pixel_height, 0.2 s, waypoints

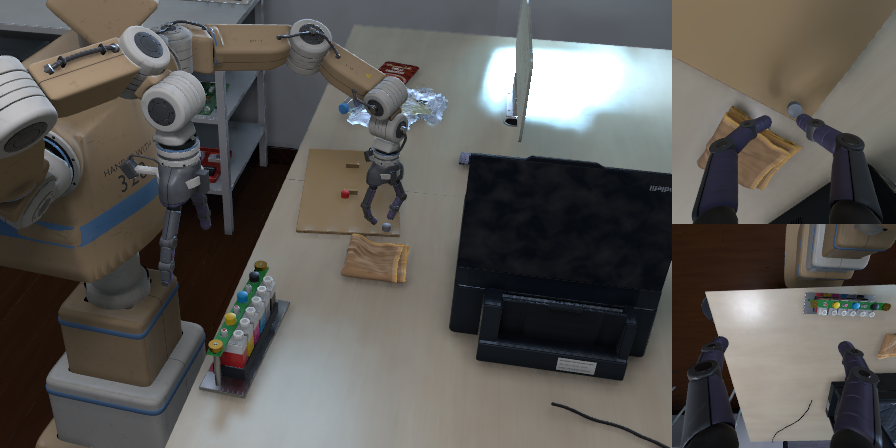R -206 708 1018, 0 100 0, 24 0 97, 126, tips 0 -74 146, 0 74 147. L 130 1042 1637, 0 100 0, 87 1 49, 29, tips 0 23 146, 0 -22 147. Base. Camera 1094, 1 55 84, 100 -2 0

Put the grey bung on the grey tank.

R186246386t500500500i500500500 L386214047501492500499t500500500i500500500 B500500500
